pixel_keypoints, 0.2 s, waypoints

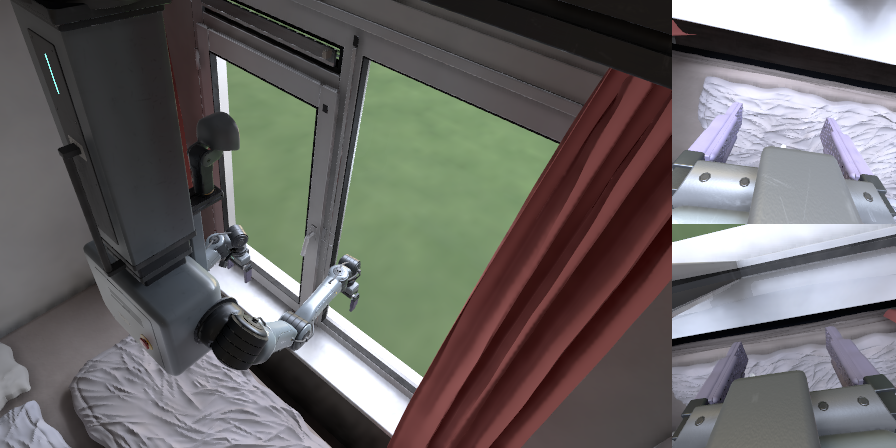R 25 303 1757, -11 72 68, 77 50 -40, 94. L -396 196 1801, -11 72 68, 77 50 -40, 94. Camera 1802, 11 -72 -68

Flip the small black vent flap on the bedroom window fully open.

L402540500409578505396563496
